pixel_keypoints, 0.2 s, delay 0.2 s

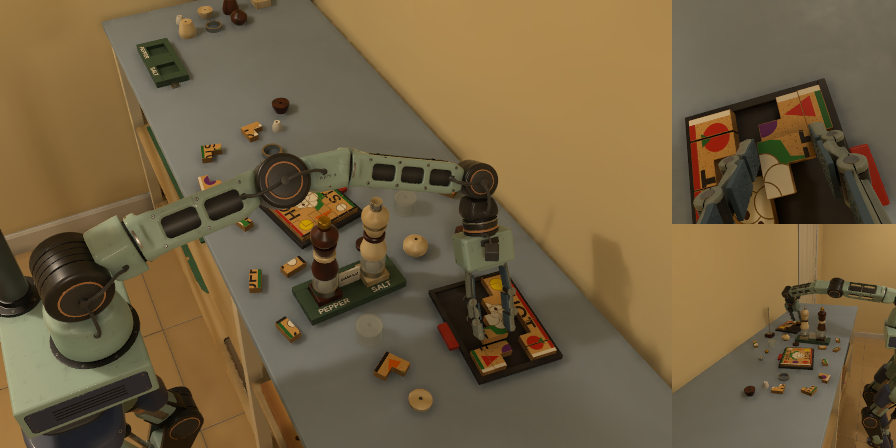R 297 187 1311, 18 95 24, -95 23 -22, 51. Base. Camera 1135, 0 -70 -72

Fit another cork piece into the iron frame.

R646559505670641505639654506 B500500500
